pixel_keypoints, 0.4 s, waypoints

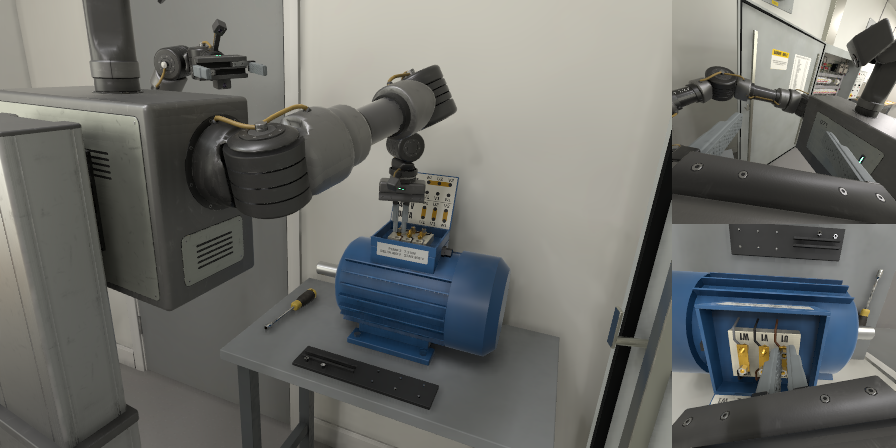R 162 7 1180, -2 94 33, -99 -7 15, 9. L -208 -315 961, 53 36 -77, -85 22 -48, 110. Base. Camera 701, 2 -94 -33

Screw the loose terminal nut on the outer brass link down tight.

R565434501568506488555499512 L381264500 B500500500
